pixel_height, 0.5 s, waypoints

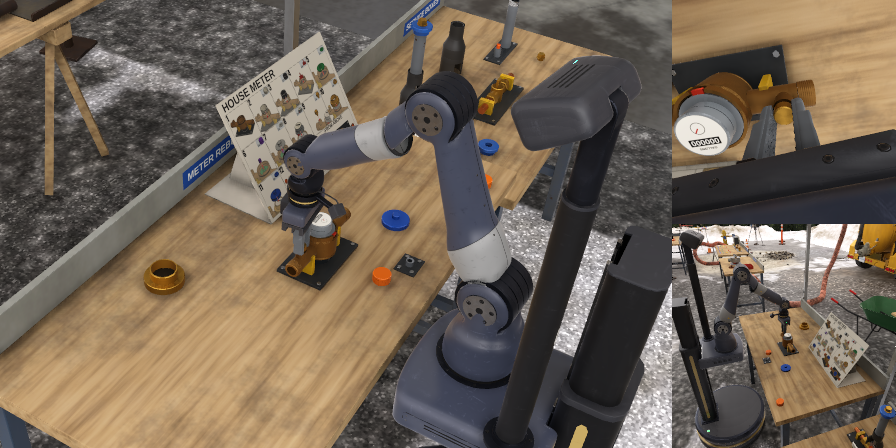R 2 1214 1372, -1 100 0, -37 0 -93, 19. Base. Camera 1314, 4 64 76, 100 -6 0

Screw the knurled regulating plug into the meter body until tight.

R301243101500500500511 B500500500
